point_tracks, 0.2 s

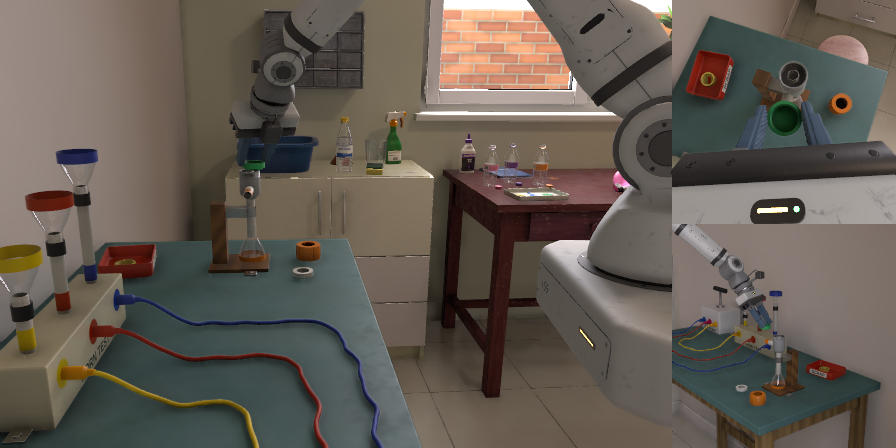R -156 -125 1068, -31 63 71, 87 -12 49, 39. Camera 398, 1 -96 -26
0: (266.6, 107.2, 0.983)
1: (237.5, 157.6, 1.054)
2: (266.8, 155.6, 1.082)

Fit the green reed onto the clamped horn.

0: (265.7, 106.6, 1.008)
1: (239.3, 155.5, 1.083)
2: (267.1, 153.6, 1.108)
